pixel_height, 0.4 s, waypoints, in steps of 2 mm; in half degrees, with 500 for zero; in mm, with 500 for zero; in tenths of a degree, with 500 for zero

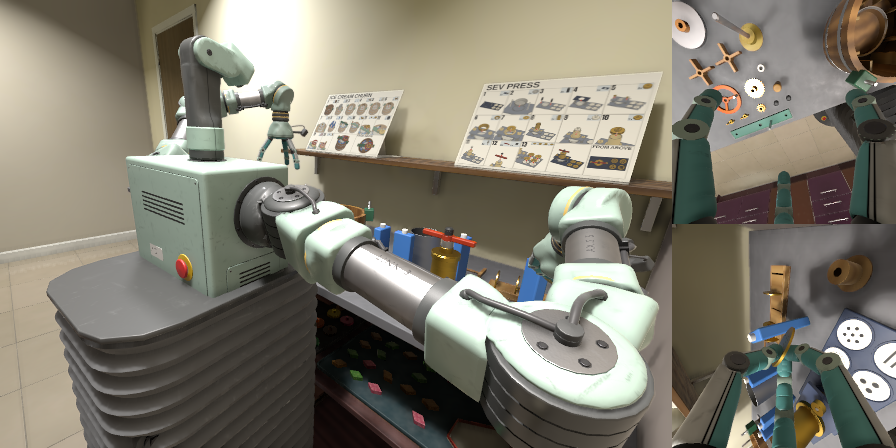R 439 247 546, 41 65 64, -71 67 -23, 0, tips 0 -9 147, 6 4 146, -6 4 146. L -200 118 1158, 0 100 0, 80 0 -60, 142, tips 0 82 147, 71 -41 147, -71 -41 147. Base. Camera 1213, 1 28 96, 100 -4 0

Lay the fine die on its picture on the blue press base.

R524303452503451465500t500515492i489488492m511488491 B500500500
